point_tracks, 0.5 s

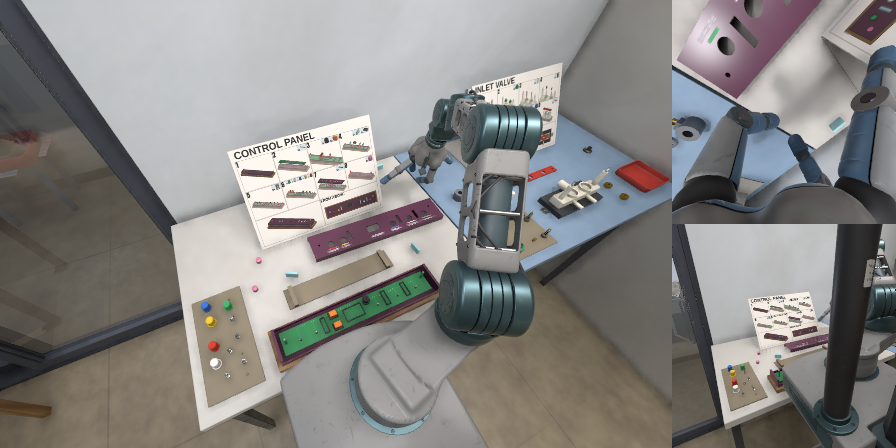R 265 -168 973, -8 41 91, -36 -86 36, 24, tips 0 -22 158, 124 0 139, 0 22 158, -124 0 138. Base. Head -23 52. Camera 759, 0 -61 -79
0: (428.6, 149.1, 0.864)
1: (418.3, 177.7, 0.965)
2: (412.2, 167.1, 0.981)
3: (0.000, -0.022, 0.158)
4: (0.124, 0.000, 0.139)
5: (0.000, 0.022, 0.158)
6: (-0.124, 0.000, 0.138)
base: (0.000, 0.000, 0.000)
head: (-0.397, 0.915)

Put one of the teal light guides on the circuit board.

0: (416.0, 133.7, 0.930)
1: (406.0, 160.9, 1.033)
2: (397.9, 151.8, 1.043)
4: (0.124, 0.000, 0.138)
5: (0.000, 0.021, 0.158)
head: (-0.395, 0.915)
